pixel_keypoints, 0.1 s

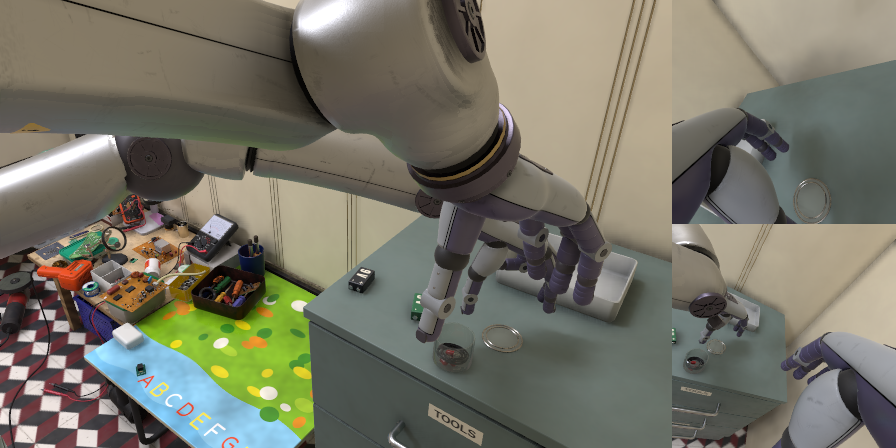R 125 58 451, 2 85 52, 86 -28 42, 106, tips 16 -12 136, 28 115 137, 5 116 138, -18 116 134. L 230 103 761, 3 85 52, -100 7 -6, 91, tips 17 2 137, 27 -105 138, 6 -107 138, -11 -30 88. Camera 559, -2 -85 -52

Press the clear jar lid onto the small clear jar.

R678402500 L682504506635621506703613505t500491500i499510500m500511500r500500500
